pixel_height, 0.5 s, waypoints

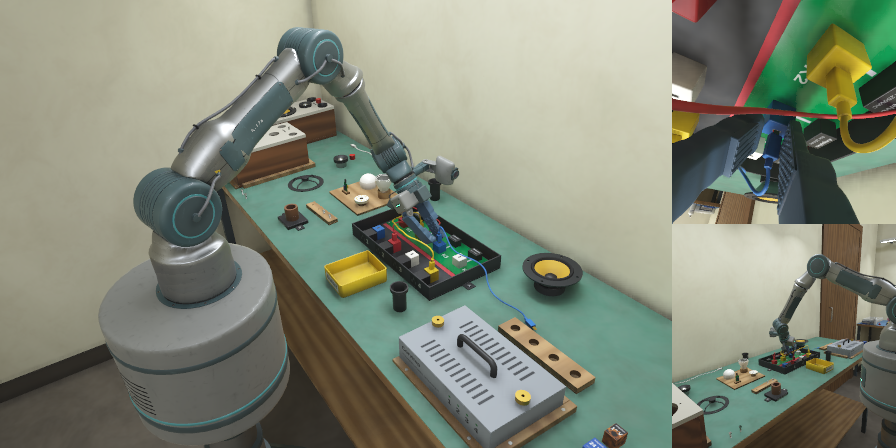R 197 735 1125, 44 80 -39, 73 -7 68, 19. Base. Camera 784, -5 51 86, 100 10 0

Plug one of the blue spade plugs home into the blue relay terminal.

R441233059539525536500 B500500500
